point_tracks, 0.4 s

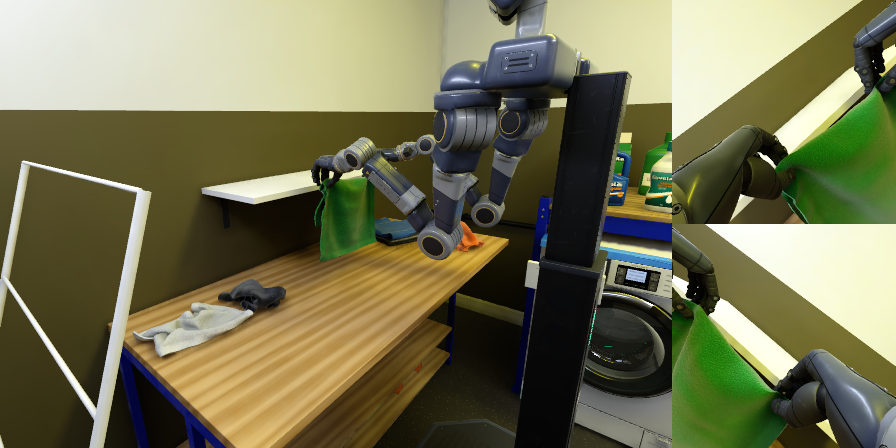R 114 -180 1304, -49 75 45, -78 -61 17, 4, tips 16 34 125, 21 53 126, 1 52 128, -13 48 122, -28 49 110. L -28 -130 1149, -26 67 69, 44 72 -54, 3, tips 19 -42 123, 22 -64 124, 9 -56 129, -13 -54 122, -28 -56 109. Base. Camera 1354, -3 -96 -28
0: (384.3, 146.3, 1.250)
1: (368.7, 175.8, 1.302)
2: (363.6, 172.0, 1.306)
3: (0.016, 0.034, 0.125)
4: (0.021, 0.053, 0.126)
5: (0.001, 0.052, 0.128)
6: (-0.013, 0.048, 0.122)
7: (-0.028, 0.049, 0.110)
10: (336.3, 152.7, 1.066)
11: (327.9, 185.1, 1.143)
12: (324.9, 180.4, 1.155)
13: (0.019, -0.042, 0.123)
14: (0.022, -0.064, 0.124)
15: (0.009, -0.056, 0.129)
16: (-0.013, -0.054, 0.122)
17: (-0.028, -0.056, 0.109)
base: (0.000, 0.000, 0.000)

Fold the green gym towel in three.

0: (384.3, 146.3, 1.250)
1: (368.3, 175.5, 1.302)
2: (364.0, 172.2, 1.305)
3: (0.019, 0.067, 0.110)
4: (0.019, 0.032, 0.117)
5: (0.005, 0.037, 0.120)
7: (-0.028, 0.050, 0.109)
10: (336.3, 152.7, 1.066)
11: (327.7, 184.8, 1.143)
12: (325.0, 180.7, 1.154)
13: (0.019, -0.068, 0.110)
14: (0.020, -0.055, 0.121)
15: (0.005, -0.038, 0.120)
17: (-0.028, -0.055, 0.109)
